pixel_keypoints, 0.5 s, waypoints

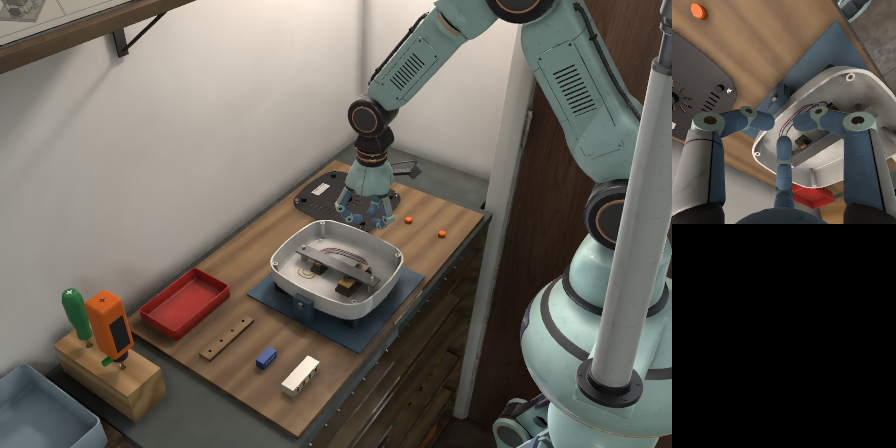R 66 -6 1269, -1 78 62, -38 57 -73, 24, tips 0 -20 132, 17 10 132, -17 10 132. Base. Camera 892, 0 -79 -61

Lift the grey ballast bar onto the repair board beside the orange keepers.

R497465441504530445489551443t500500500i501501500m499501500 B500500500
